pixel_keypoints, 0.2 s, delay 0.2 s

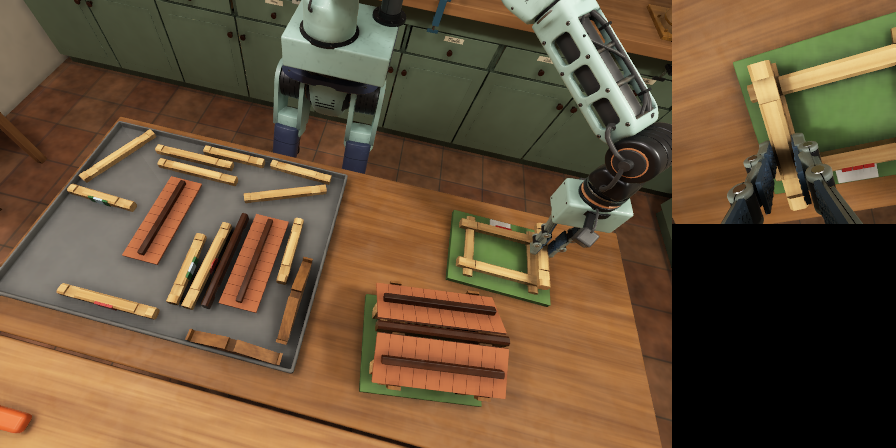R 439 48 702, 4 52 85, -97 -20 17, 19. Base. Camera 671, 8 -49 -87

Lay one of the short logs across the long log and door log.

R745491508709536513701532505 B500500500
